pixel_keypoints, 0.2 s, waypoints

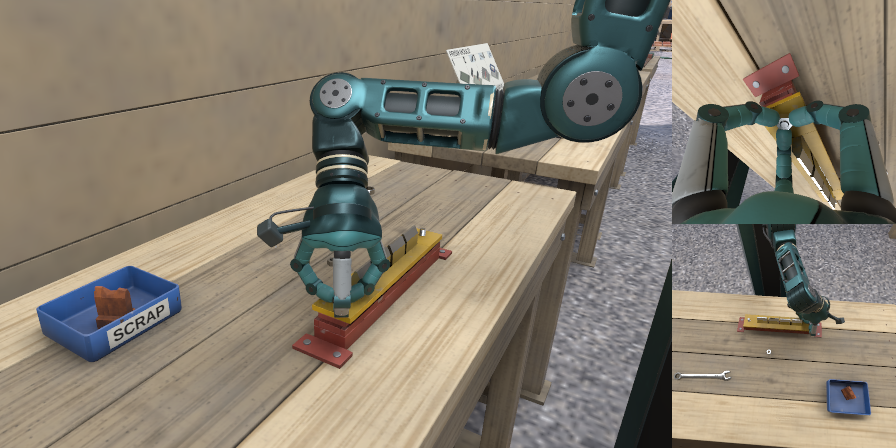R 6 102 629, -1 92 40, -1 -40 92, 13, tips 0 -15 135, 13 8 135, -13 7 135. Base. Camera 389, 1 -92 -40

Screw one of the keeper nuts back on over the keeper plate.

R505489501503628511504614491t500503499i496498498m504498497 B500500500
